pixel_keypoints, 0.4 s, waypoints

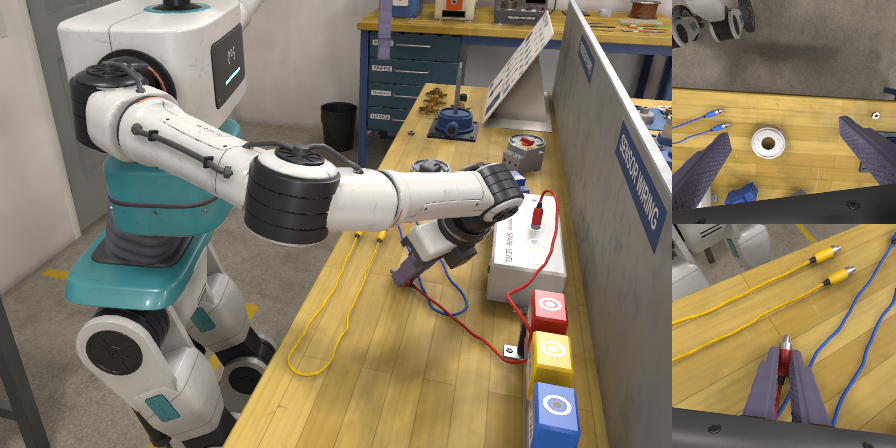R 114 85 957, -34 49 80, 81 -28 51, 13. L 104 -386 1268, 0 88 48, 7 -47 88, 128. Base. Camera 548, 0 -88 -48

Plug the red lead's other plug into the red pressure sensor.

R606357396584465389593458384
